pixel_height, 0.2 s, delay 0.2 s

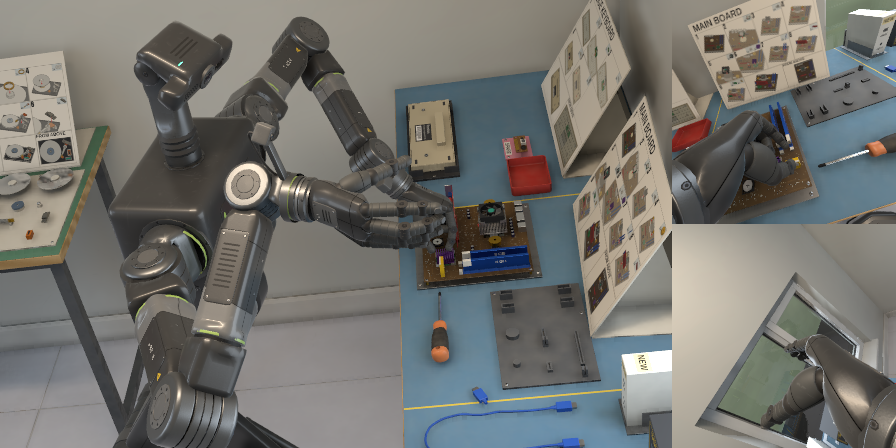R -22 783 1127, 97 -1 26, 26 5 -96, 96, tips 15 -12 123, 21 106 124, 4 106 125, -13 107 122, -28 104 102. L -5 1346 1720, 4 94 -35, -100 2 -5, 9, tips 15 -30 124, 15 -64 126, 7 -43 69, -10 -40 62, -21 -40 55. Base. Camera 1435, -10 59 80, 99 16 0

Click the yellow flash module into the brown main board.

R416186652 L435219155500500500499t500500500i500500499m499500503r500500503l500501504 B500500500
